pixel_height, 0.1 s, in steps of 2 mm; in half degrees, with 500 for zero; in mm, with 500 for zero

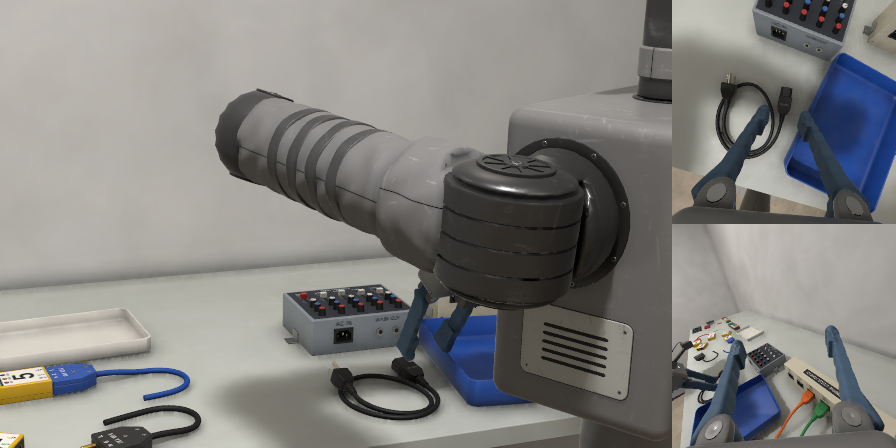R 372 308 1700, -96 7 28, 28 2 96, 124. L 135 538 1444, -25 87 44, 86 -1 51, 46. Camera 1446, 1 25 97, 100 -2 0

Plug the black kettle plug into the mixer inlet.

R573145569500500500500 L425342453499500501500
